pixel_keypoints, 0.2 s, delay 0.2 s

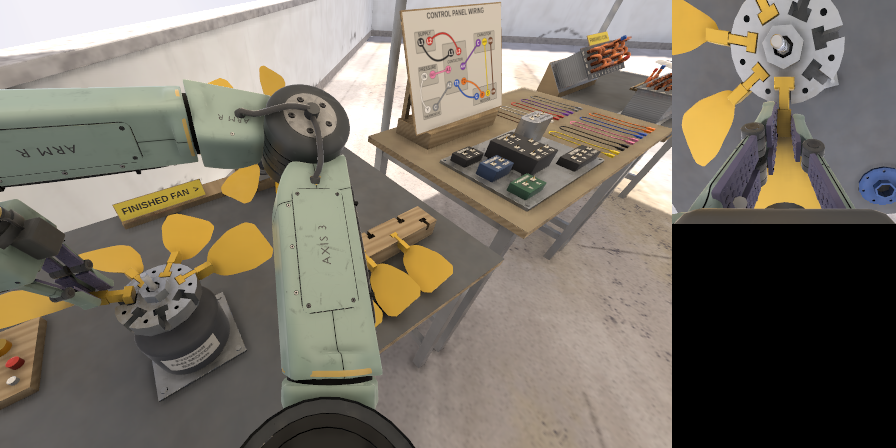R -357 98 390, 7 61 79, 29 74 -60, 13. Base. Camera 559, 0 -73 -69

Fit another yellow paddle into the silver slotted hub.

R169535501257590496252615505
